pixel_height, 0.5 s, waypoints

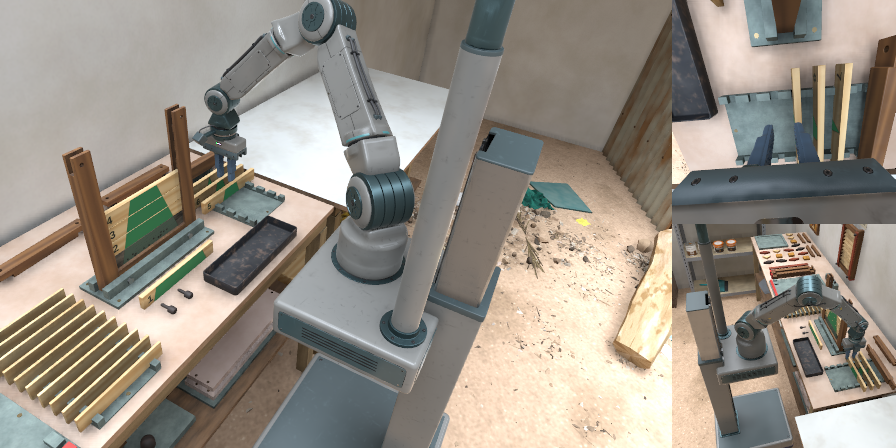R -235 715 1140, 0 100 0, -89 0 46, 26. Base. Camera 827, 6 60 80, 99 -10 0

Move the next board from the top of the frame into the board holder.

R227177184500500500510 B500500500
